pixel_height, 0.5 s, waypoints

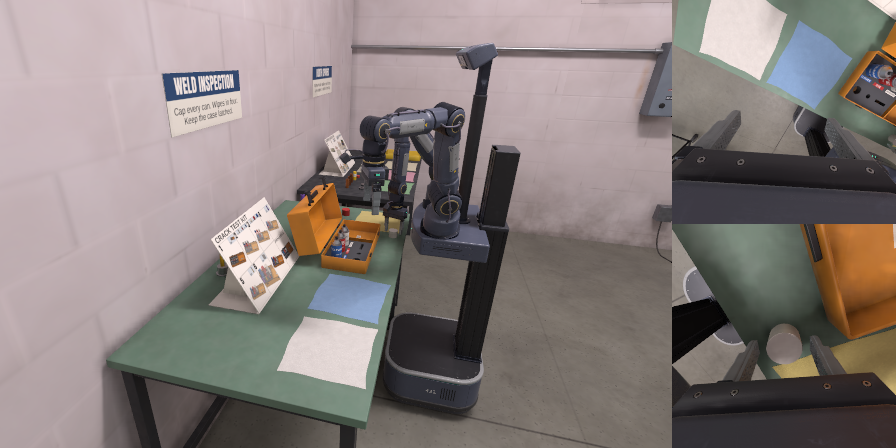R 300 771 1693, 0 100 0, -84 0 54, 66. L 115 402 1077, 0 100 0, -13 0 99, 110. Base. Camera 804, 1 40 92, 100 -2 0

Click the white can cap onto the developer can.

R392232018500500500500 L370203402
